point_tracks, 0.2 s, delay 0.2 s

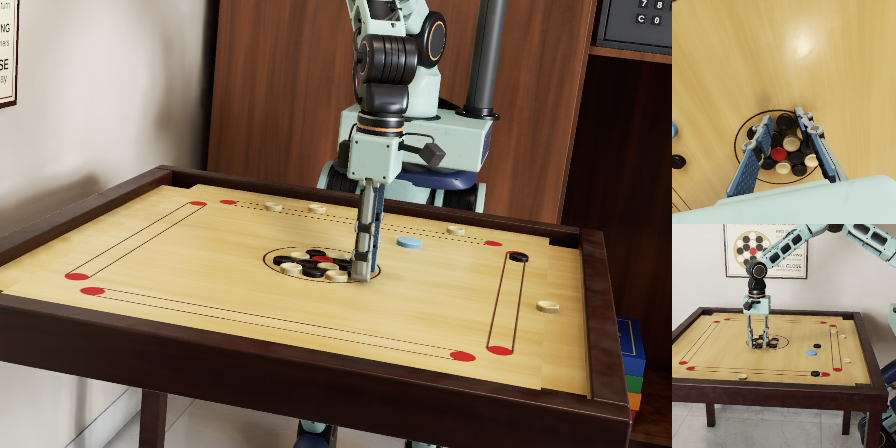R 41 51 1443, -10 96 25, -21 23 -95, 40. Base. Camera 428, 11 -96 -25
0: (373.3, 176.0, 1.413)
1: (367.9, 254.1, 1.472)
2: (360.1, 265.2, 1.415)
base: (0.000, 0.000, 0.000)

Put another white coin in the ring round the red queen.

0: (388.5, 178.2, 1.410)
1: (382.4, 256.5, 1.468)
2: (375.1, 267.7, 1.411)
